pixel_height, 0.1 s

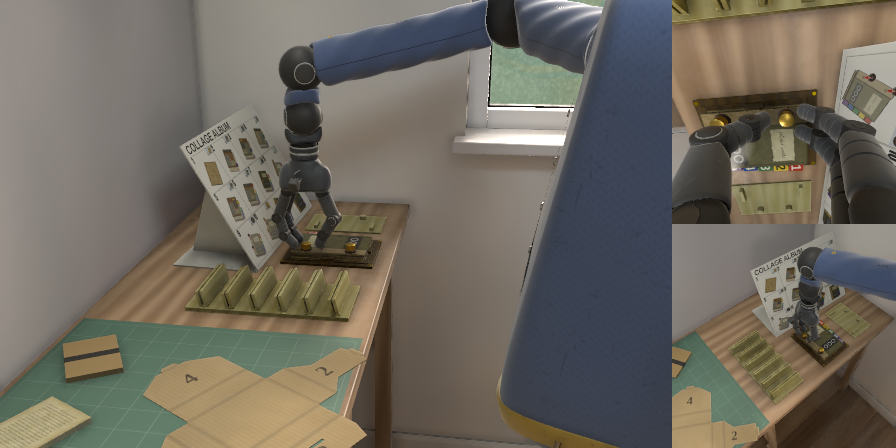R -73 604 1541, 0 100 1, -94 0 33, 32, tips 0 -28 177, 15 26 178, -15 26 178. Base. Camera 654, -1 35 94, 100 2 0

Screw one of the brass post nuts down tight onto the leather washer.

R307237050500452500496t500502500i500498500m500498500 B500500500
